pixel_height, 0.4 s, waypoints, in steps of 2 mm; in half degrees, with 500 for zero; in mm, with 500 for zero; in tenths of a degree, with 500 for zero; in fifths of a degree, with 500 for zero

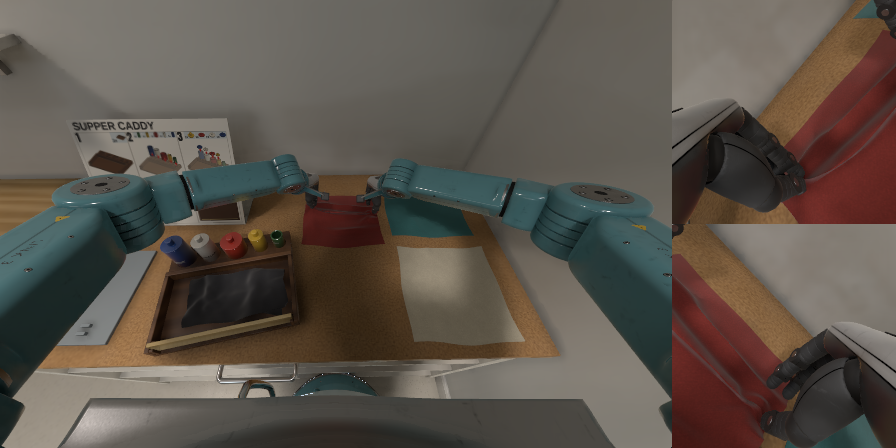R 113 513 475, -1 100 1, -10 -1 100, 24, tips 12 27 124, 24 64 128, 2 67 128. L -73 511 486, 0 100 1, -18 1 -98, 0, tips 16 -37 124, 21 -47 125, 4 -43 123. Base. Head 0 52. Camera 1358, 0 79 62, 100 0 0

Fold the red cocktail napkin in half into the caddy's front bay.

R373203426500500500529t501486500i498516498m501514498 L311199431t502479491i498516492m501505497 E499500
